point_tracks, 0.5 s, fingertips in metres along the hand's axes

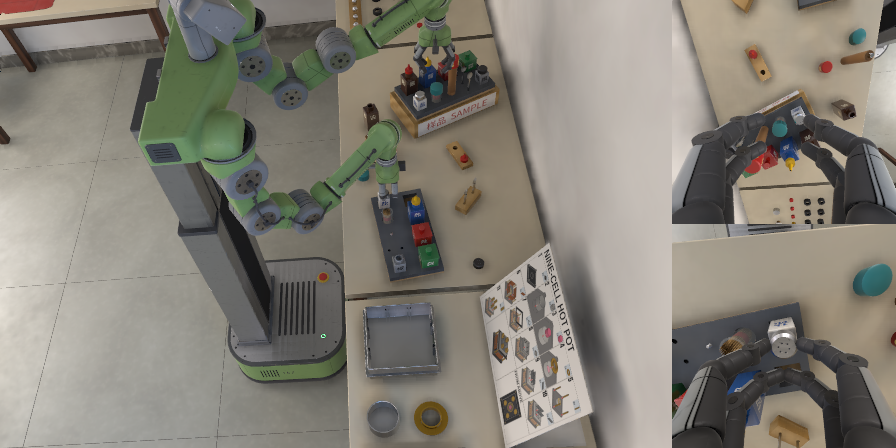R 163 -99 1916, 12 57 82, 3 -82 57, 25, tips 18 -20 146, 18 21 146, -18 6 141, -18 -6 141. L 295 -477 1883, 11 57 82, -99 -1 15, 42, tips 18 29 147, 18 -29 147, -18 -29 147, -18 29 147. Base. Camera 1612, -11 -57 -82
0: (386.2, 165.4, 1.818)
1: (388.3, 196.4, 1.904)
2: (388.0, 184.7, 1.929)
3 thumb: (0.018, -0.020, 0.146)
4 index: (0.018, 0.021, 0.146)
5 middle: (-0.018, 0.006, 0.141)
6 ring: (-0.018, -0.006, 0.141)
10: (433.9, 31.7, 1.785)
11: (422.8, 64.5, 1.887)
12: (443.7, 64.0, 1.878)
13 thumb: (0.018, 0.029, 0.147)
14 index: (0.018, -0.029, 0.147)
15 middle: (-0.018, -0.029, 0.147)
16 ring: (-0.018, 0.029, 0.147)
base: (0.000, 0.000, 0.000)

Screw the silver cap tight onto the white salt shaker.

0: (386.3, 166.6, 1.816)
1: (387.0, 195.5, 1.907)
2: (389.3, 187.6, 1.923)
3 thumb: (0.018, -0.002, 0.139)
4 index: (0.018, -0.006, 0.135)
5 middle: (-0.018, -0.005, 0.136)
6 ring: (-0.018, 0.005, 0.136)
10: (433.9, 31.6, 1.785)
11: (422.7, 64.4, 1.887)
12: (443.7, 63.9, 1.878)
14 index: (0.018, -0.030, 0.147)
15 middle: (-0.018, -0.028, 0.147)
16 ring: (-0.018, 0.028, 0.147)
